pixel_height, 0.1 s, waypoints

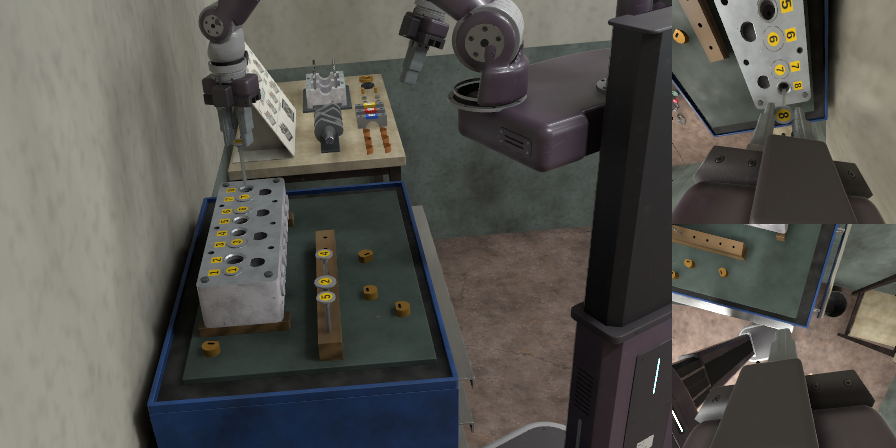R 111 463 1431, -36 92 -18, -45 0 89, 0. L -228 515 1298, -1 100 0, -94 -1 34, 27. Base. Camera 736, -4 48 87, 100 8 0

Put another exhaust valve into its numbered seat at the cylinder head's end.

R408077272 L239149197499500500474 B500500500
